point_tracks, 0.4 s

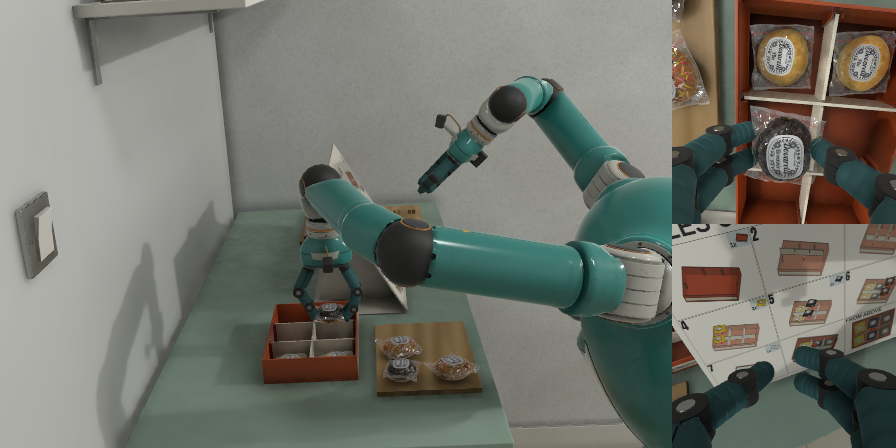R 186 -80 1686, -62 64 45, 34 -30 89, 15, tips 0 -16 145, 12 16 147, -12 15 147. L -10 156 1470, 6 95 31, -100 6 1, 39, tips 0 28 145, 12 -28 147, -12 -28 146. Base. Camera 671, -6 -95 -30
0: (465.9, 143.9, 1.632)
1: (423.4, 186.1, 1.670)
2: (427.5, 181.9, 1.701)
3: (0.000, -0.016, 0.145)
4: (0.012, 0.016, 0.147)
5: (-0.012, 0.015, 0.147)
10: (324.6, 247.1, 1.433)
11: (312.7, 311.1, 1.470)
12: (345.6, 309.0, 1.470)
13: (0.000, 0.028, 0.145)
14: (0.012, -0.028, 0.147)
15: (-0.012, -0.028, 0.146)
base: (0.000, 0.000, 0.000)

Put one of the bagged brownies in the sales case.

0: (466.0, 143.9, 1.632)
1: (423.4, 186.1, 1.670)
2: (427.5, 181.9, 1.701)
10: (324.7, 248.2, 1.433)
11: (313.4, 312.0, 1.471)
12: (344.5, 310.1, 1.470)
13: (0.000, 0.026, 0.145)
14: (0.012, -0.027, 0.147)
15: (-0.012, -0.027, 0.146)
